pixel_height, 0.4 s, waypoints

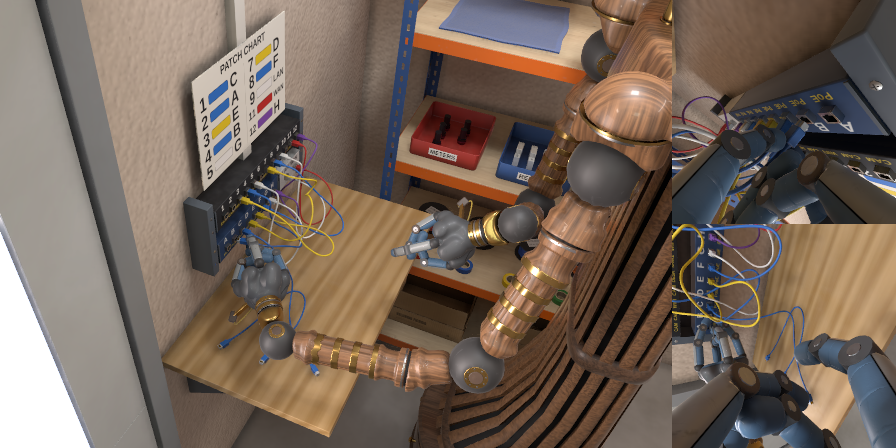R 214 1011 1058, -77 58 27, 27 68 -69, 0, tips 0 17 154, 27 0 179, 0 -24 111, -27 0 179. L -154 1043 1091, -31 -8 95, -95 3 -30, 0, tips 0 -33 117, 11 0 180, 0 8 149, -11 -1 180. Base. Camera 1254, 3 66 75, 100 -5 0

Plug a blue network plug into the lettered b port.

R402249243t500505493i500500500m500498502r499500500 L249243213499501493500t500499505i485500491m500509491r516500491 B500500500
